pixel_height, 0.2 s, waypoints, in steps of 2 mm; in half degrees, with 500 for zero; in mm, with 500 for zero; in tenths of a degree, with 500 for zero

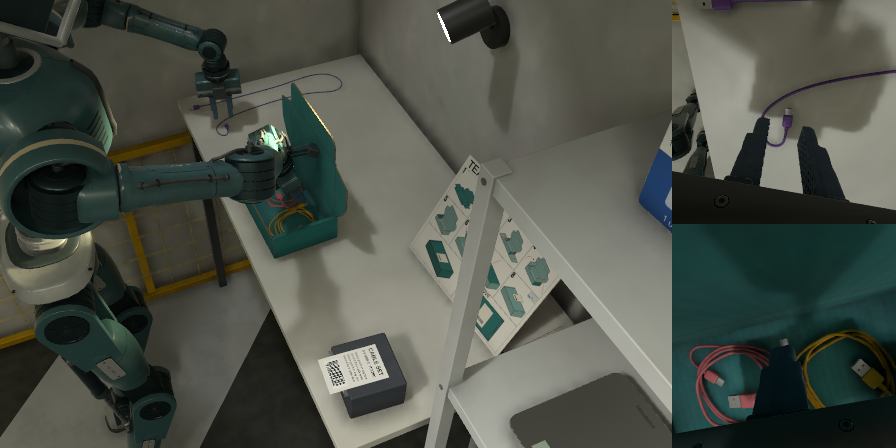R -84 1218 1212, 32 94 14, 40 0 -92, 0. L -295 1206 1511, 1 100 1, 99 -1 16, 27. Base. Camera 2072, 0 73 68, 100 0 0

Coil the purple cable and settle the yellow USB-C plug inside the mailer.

R299196428 L222112433500606501509 B500500499
